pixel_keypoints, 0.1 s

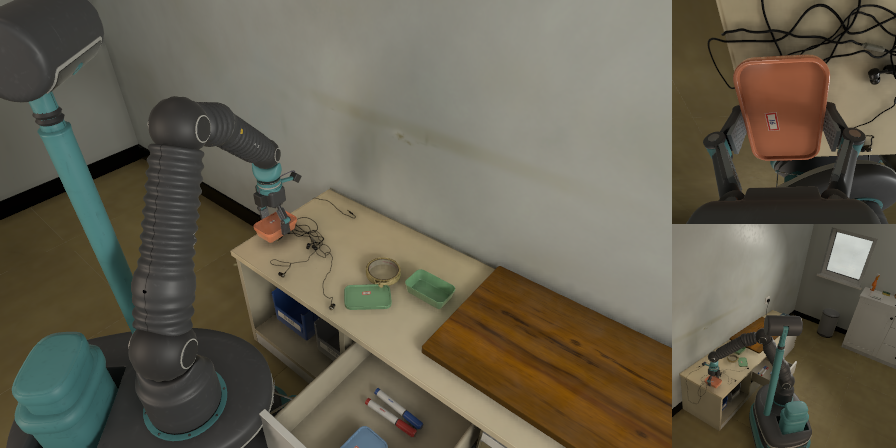R -174 3 1381, 4 79 61, 73 39 -56, 76. Camera 1282, -4 -79 -61

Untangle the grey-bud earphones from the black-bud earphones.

R435453505427494508453517500
